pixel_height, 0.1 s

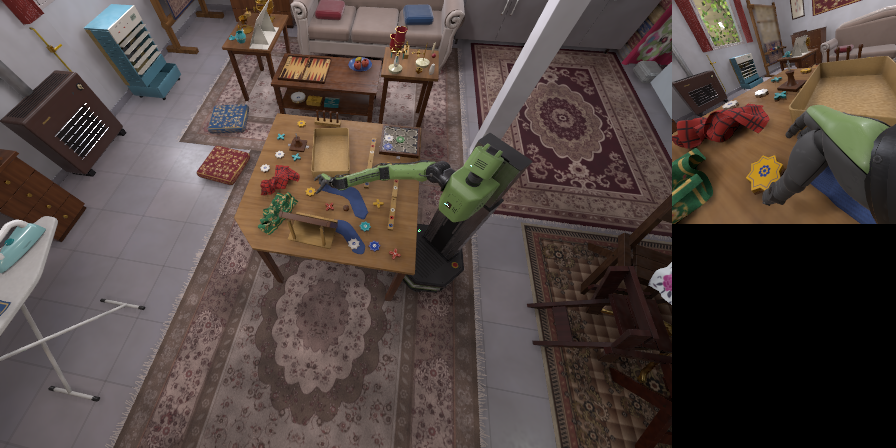R -163 1422 1080, -70 71 -10, -14 0 99, 60, tips 15 -4 124, 15 97 125, 7 44 74, -10 40 66. Base. Camera 1482, -2 87 49, 100 3 0

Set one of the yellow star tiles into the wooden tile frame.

R315185058500498500499t500503500i500498500m500500499r500500500
